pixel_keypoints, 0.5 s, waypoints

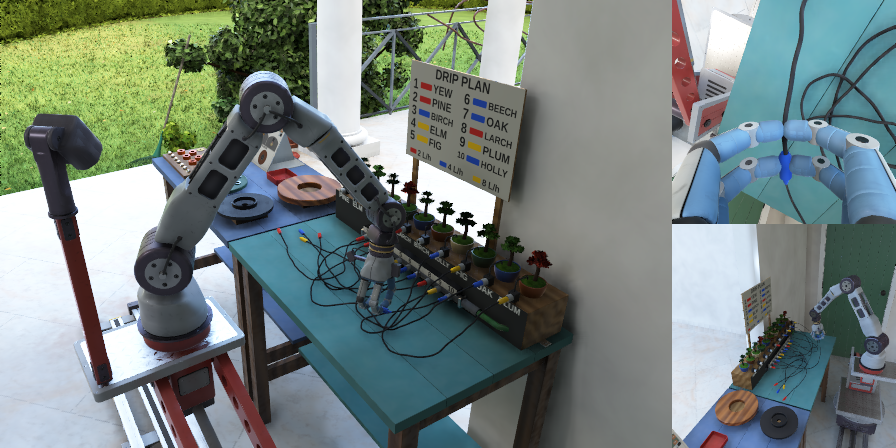R 95 212 1378, -8 95 31, 50 -23 84, 0, tips 19 -7 131, 18 7 131, -18 12 130, -18 -11 129. Base. Camera 915, 0 -89 -46

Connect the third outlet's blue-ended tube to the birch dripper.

R547509535545576537546571538t500516488i500476481m500478484r500522485 B500500500
